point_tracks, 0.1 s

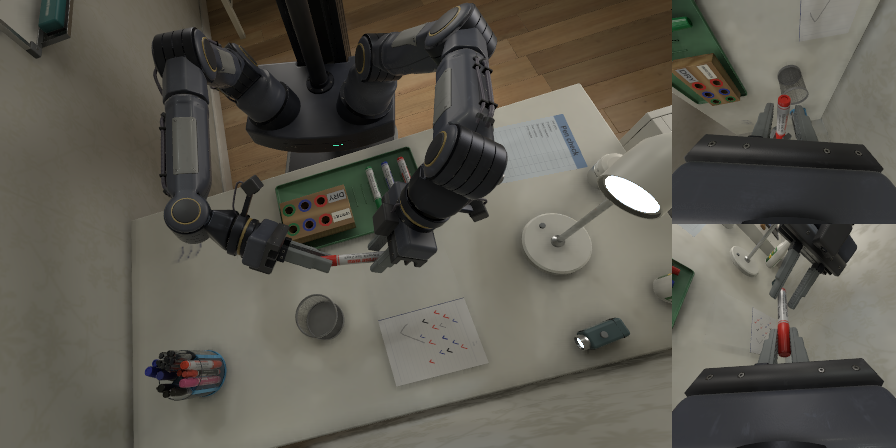R -20 62 579, 95 31 7, -1 26 -97, 16. L 67 51 570, -35 54 77, 5 83 -56, 29. Base. Camera 774, -17 -35 -92
0: (252.5, 238.2, 0.571)
1: (323.5, 257.1, 0.597)
2: (322.5, 265.1, 0.562)
10: (415.3, 212.8, 0.478)
11: (378.3, 268.3, 0.556)
12: (374.8, 241.5, 0.584)
base: (0.000, 0.000, 0.000)

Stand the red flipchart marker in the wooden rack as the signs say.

0: (238.6, 238.8, 0.571)
1: (309.8, 259.1, 0.591)
2: (308.9, 263.5, 0.571)
10: (434.5, 210.3, 0.478)
11: (394.6, 266.2, 0.556)
12: (390.4, 239.5, 0.584)
